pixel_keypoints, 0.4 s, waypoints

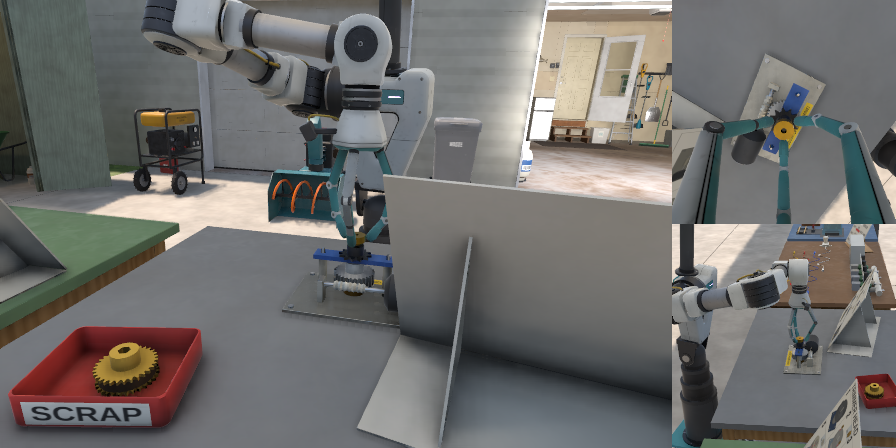R 33 18 687, -3 95 31, 30 -29 91, 36, tips 0 -25 199, 21 12 199, -21 12 199. Base. Camera 340, 3 -95 -31

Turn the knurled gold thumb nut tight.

R522408500530521514508510486t500505500i496498500m504498500
